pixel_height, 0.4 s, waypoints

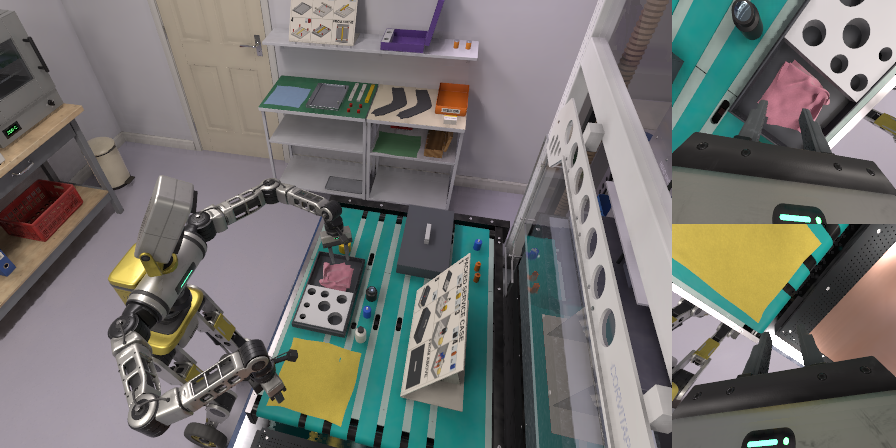R -214 1182 503, 12 99 -3, 61 -9 -79, 36. L -32 1261 1051, 12 96 -25, -98 7 -20, 45. Base. Camera 1370, -3 71 70, 100 4 0

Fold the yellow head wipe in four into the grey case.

R301385173499443512500 L334285108513521501500 B500500500
